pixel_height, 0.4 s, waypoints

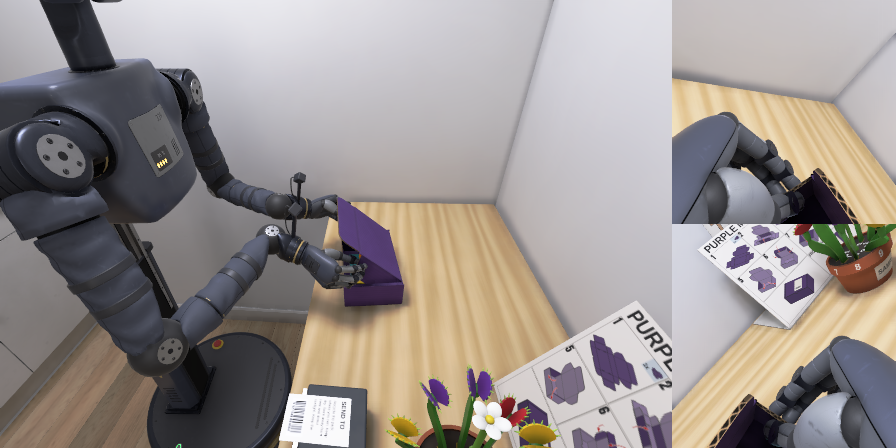R 36 522 571, 86 37 35, 35 6 -93, 2, tips 15 37 125, 18 54 125, 3 54 125, -13 52 121, -27 51 110. L 30 522 786, 88 37 -30, -30 -6 -95, 0, tips 17 -40 125, 20 -54 125, 4 -54 125, -12 -52 121, -28 -51 110. Base. Camera 660, -2 57 82, 100 4 0

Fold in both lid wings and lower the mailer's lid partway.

R360264137500500500509t499497500i501506500m500506500r500509501l500509500 L353215138500500500500t500491497i500505498m501502499r500502500l500500500 B500500500
